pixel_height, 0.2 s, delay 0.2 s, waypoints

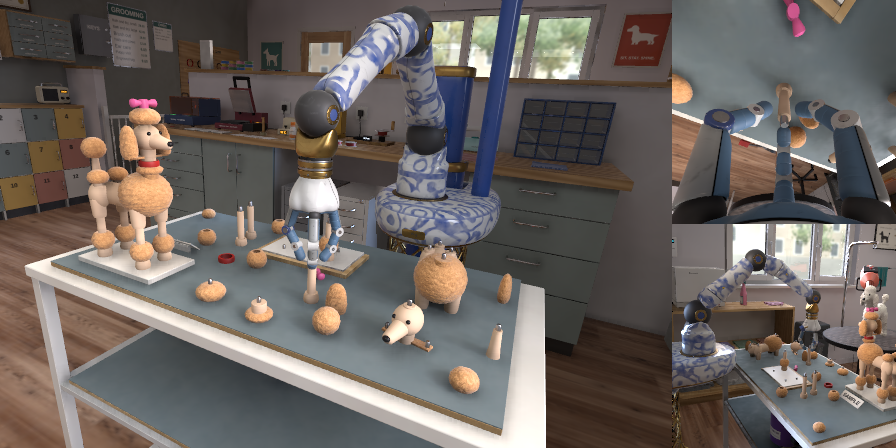R -29 281 669, 0 100 0, 89 -1 -45, 31, tips 0 -24 147, 20 12 146, -20 12 147. Base. Camera 385, 2 31 95, 100 -5 0

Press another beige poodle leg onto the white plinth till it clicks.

R310282049501500500491t500505500i496498500m505497500 B500500500
